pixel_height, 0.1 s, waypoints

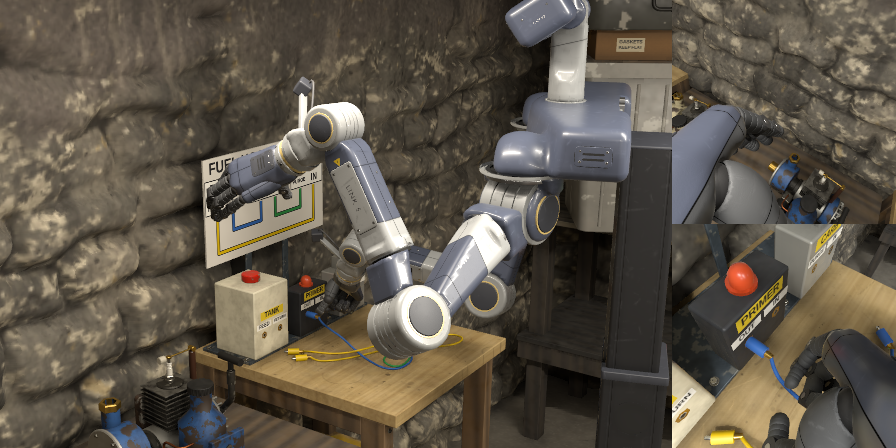R -34 818 2076, -51 86 -3, 33 23 91, 13, tips 17 27 106, 17 67 108, 6 43 73, -10 40 65, -22 40 58. L -139 391 1510, -11 70 70, 98 -4 19, 96, tips 15 12 123, 21 -106 124, 4 -106 125, -13 -107 122, -28 -104 102. Base. Camera 907, 0 28 96, 100 0 0

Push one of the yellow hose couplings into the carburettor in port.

R309336058519456496501t500500500m500500501r500500501l500500501 L249196516500500500500 B501500500
